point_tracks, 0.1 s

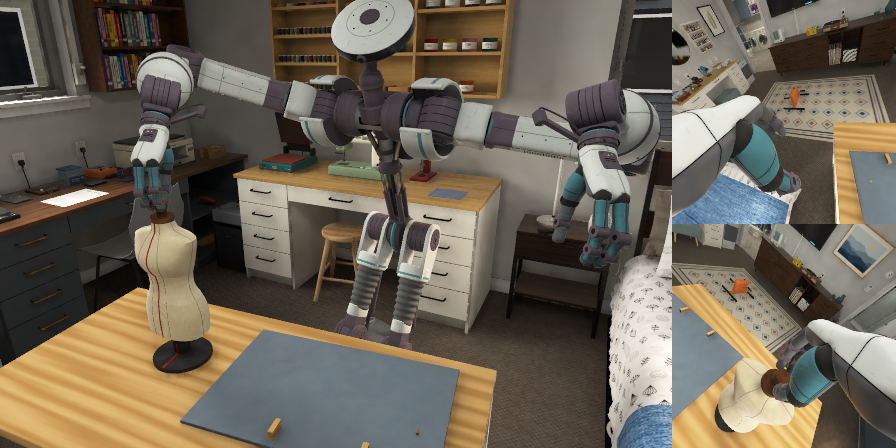R -405 -56 1097, 1 94 35, -13 35 -93, 25, tips 21 34 154, 34 80 155, 9 79 155. L 409 33 814, -22 92 31, -11 -34 93, 76, tips 21 -10 154, 30 -106 155, 6 -106 155. Camera 754, -2 -94 -35
0: (150.9, 146.9, 1.055)
1: (163.0, 195.9, 1.118)
2: (153.7, 201.8, 1.076)
3: (0.021, 0.034, 0.154)
4: (0.034, 0.080, 0.155)
5: (0.009, 0.079, 0.155)
10: (602.7, 175.0, 0.776)
11: (559.6, 232.2, 0.859)
12: (592.2, 253.7, 0.770)
13: (0.021, -0.010, 0.154)
14: (0.030, -0.106, 0.155)
15: (0.006, -0.106, 0.155)

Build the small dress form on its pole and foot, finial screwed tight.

0: (150.7, 147.0, 1.055)
1: (161.3, 197.0, 1.111)
2: (155.2, 200.9, 1.083)
3: (0.022, 0.044, 0.152)
4: (0.033, 0.076, 0.154)
5: (0.009, 0.075, 0.153)
10: (602.4, 174.9, 0.776)
11: (559.4, 232.1, 0.859)
12: (592.0, 253.6, 0.769)
